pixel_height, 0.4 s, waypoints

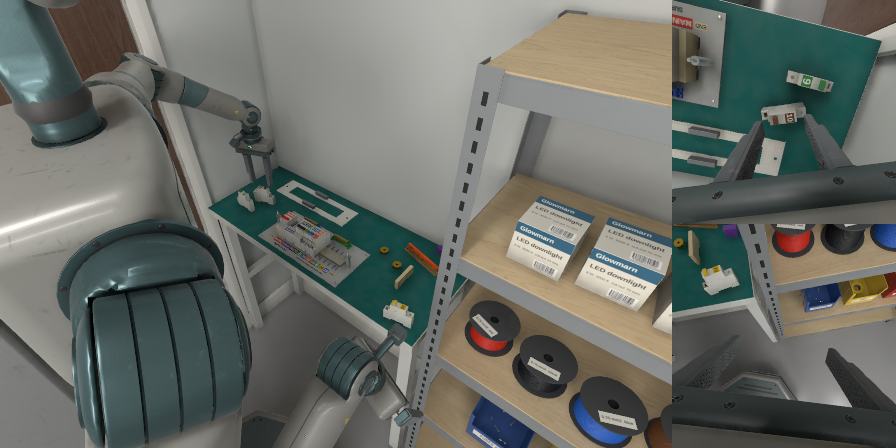R 82 751 367, 35 88 33, 51 12 -85, 128. L -311 785 1163, 0 100 0, -93 0 36, 60. Base. Camera 883, -3 66 75, 100 5 0

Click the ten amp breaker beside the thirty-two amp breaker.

R393383133500500500500 L262187061500500500500 B500500500
